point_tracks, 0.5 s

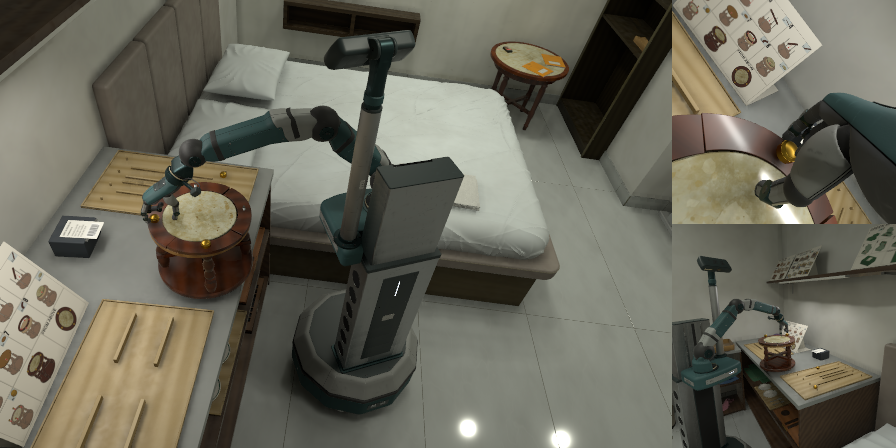R -502 -18 1366, -9 70 71, -96 14 -26, 36, tips 15 14 124, 14 87 125, 7 44 74. Base. Camera 2048, 11 -70 -71
0: (153.8, 185.5, 1.280)
1: (171.5, 215.5, 1.373)
2: (151.1, 218.1, 1.358)
3: (0.015, 0.014, 0.124)
4: (0.014, 0.087, 0.125)
5: (0.007, 0.044, 0.074)
base: (0.000, 0.000, 0.000)

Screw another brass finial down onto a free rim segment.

0: (152.0, 182.5, 1.288)
1: (168.9, 212.7, 1.379)
2: (150.3, 214.9, 1.367)
4: (0.015, 0.077, 0.125)
base: (0.000, 0.000, 0.001)
